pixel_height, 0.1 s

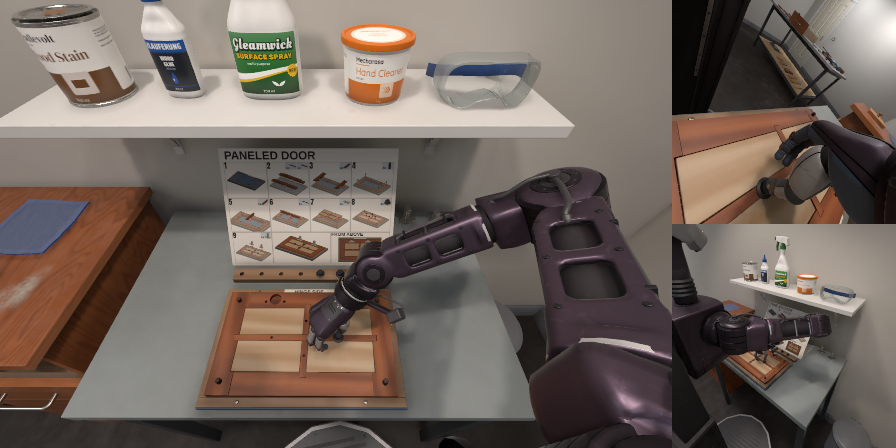R -11 564 198, 0 100 0, -86 0 -50, 22, tips 13 22 104, 20 56 105, 6 56 105, -9 35 54, -19 34 49. Base. Camera 620, 0 74 67, 100 0 0

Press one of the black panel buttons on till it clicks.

R330340044500500500499t499501500i500500500m500500500r500500501l501500500 B500500500
